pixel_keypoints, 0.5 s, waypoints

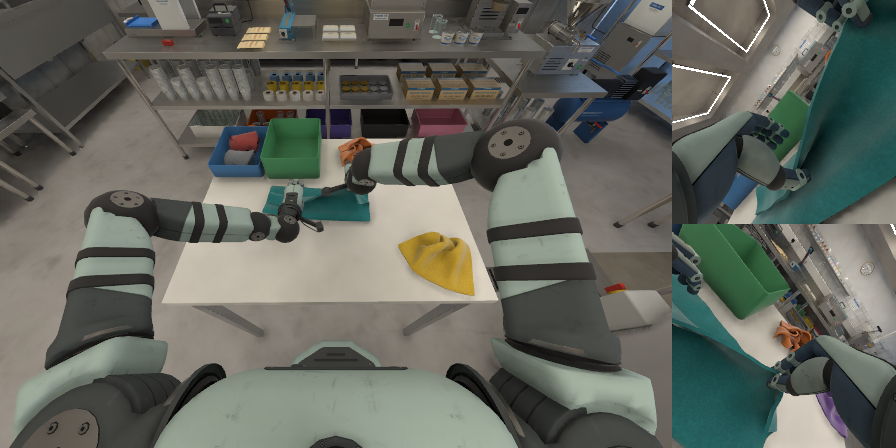R 43 -120 709, 0 40 92, -2 -92 40, 0, tips 13 30 106, 20 42 105, 2 42 107, -11 38 103. L -116 -88 739, -1 -2 100, 1 100 2, 51, tips 13 -8 104, 18 -71 105, 3 -71 105, -10 -71 102. Base. Head 0 56. Camera 1410, 0 -56 -83

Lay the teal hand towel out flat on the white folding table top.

R515405500513448497512436502t502520493i497489495m502493496r500500500 L453444522460468518460437518t500500500r500500500 B500500500
